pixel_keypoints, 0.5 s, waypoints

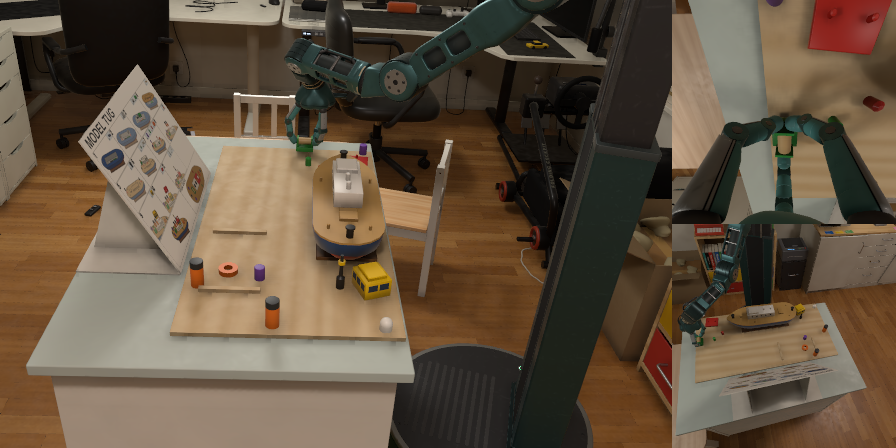R -59 -219 1683, -6 86 51, -49 42 -77, 29, tips 0 -10 153, 9 5 152, -41 24 153. Base. Camera 716, 6 -86 -51

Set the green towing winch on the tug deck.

R470285471462349470453353477t500501500i498499499m509494498 B500500500
